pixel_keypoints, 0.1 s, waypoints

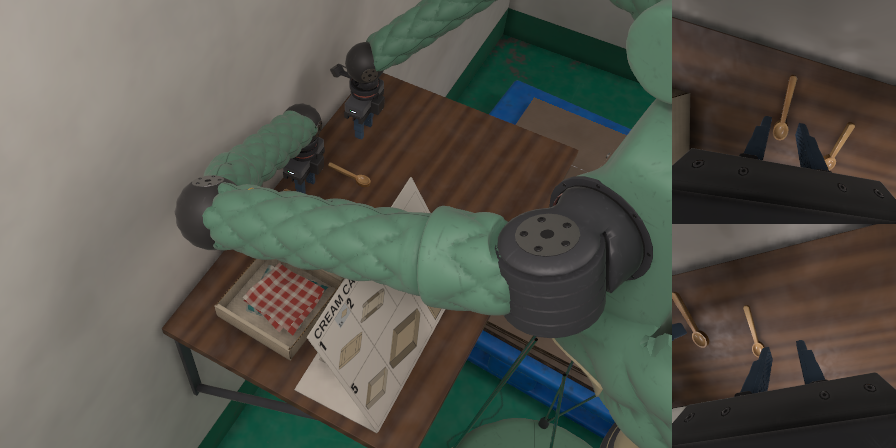R 66 -231 1930, 1 59 81, 48 -71 51, 35. L -71 -91 1889, 2 59 81, 47 -72 51, 35. Base. Camera 1534, -1 -59 -81

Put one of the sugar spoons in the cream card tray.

R527302500 L467404515474441514462464514 B500500500
